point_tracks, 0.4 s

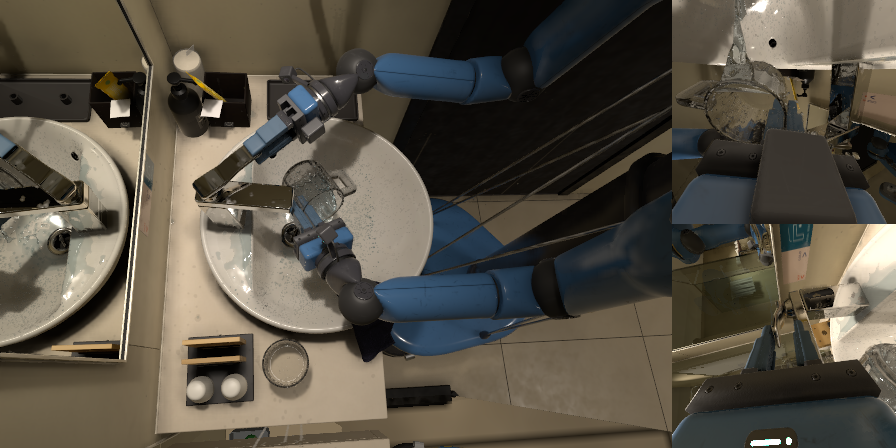R -135 -125 740, -77 63 -9, 6 21 98, 28. L -71 -32 819, -50 -71 50, -86 37 -34, 7. Camera 909, 8 -32 -95
0: (310.6, 106.5, 0.751)
1: (251.9, 143.7, 0.716)
2: (258.6, 154.5, 0.763)
10: (328.8, 253.2, 0.759)
11: (290.5, 208.4, 0.814)
12: (303.6, 203.2, 0.823)

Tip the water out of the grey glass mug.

0: (310.5, 103.4, 0.742)
1: (251.1, 141.0, 0.708)
2: (258.1, 152.1, 0.756)
10: (355.0, 243.5, 0.767)
11: (310.2, 192.7, 0.778)
12: (316.8, 190.2, 0.794)
